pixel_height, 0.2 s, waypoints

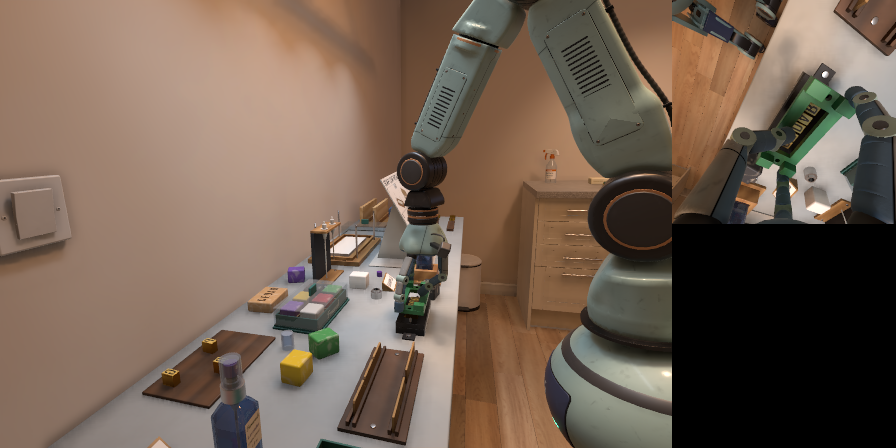R 169 306 733, 2 100 -1, -95 2 32, 96, tips 0 6 138, 70 40 146, -71 39 146. Base. Camera 369, -1 20 98, 100 4 0

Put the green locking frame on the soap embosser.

R425294059500500500485t500500499i478497505m522497505 B500500500
